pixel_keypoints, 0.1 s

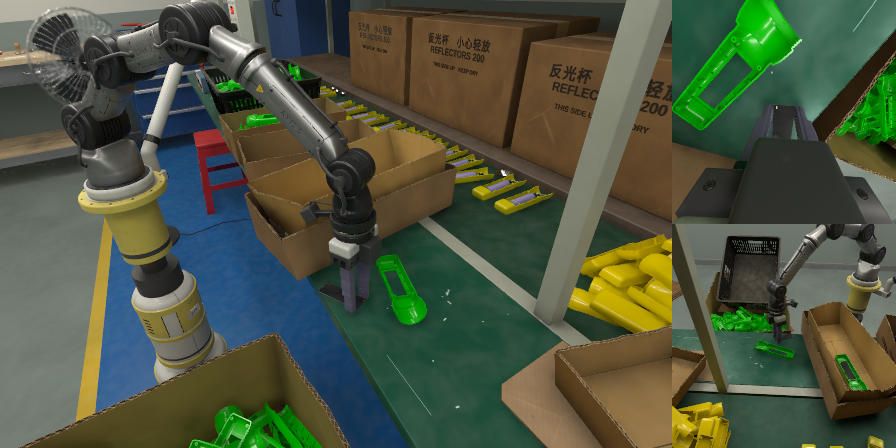R 36 129 667, 6 84 54, -61 46 -65, 29. Camera 481, -6 -84 -54

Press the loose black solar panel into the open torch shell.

R520518498530595490516614501
